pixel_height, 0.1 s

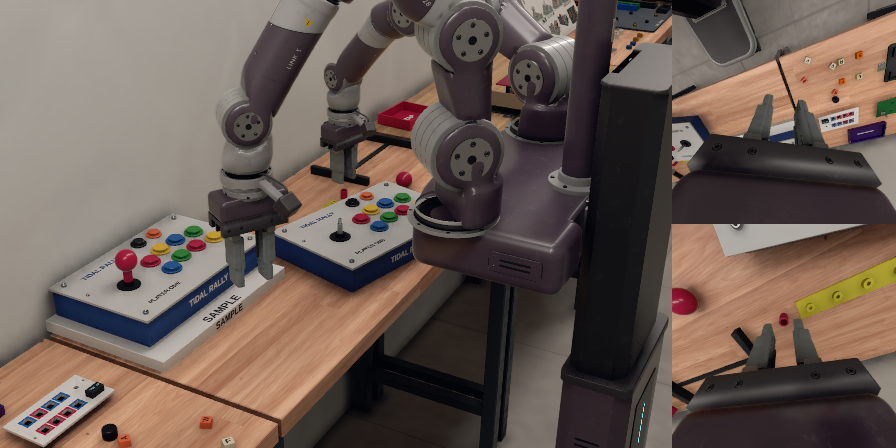R 11 836 1926, 0 100 -1, -69 0 -72, 28. L -121 643 1151, 0 100 0, -87 0 -50, 32. Base. Camera 893, 0 44 90, 100 1 0

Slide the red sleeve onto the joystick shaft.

R343179044501502500500 L250271249 B500500500
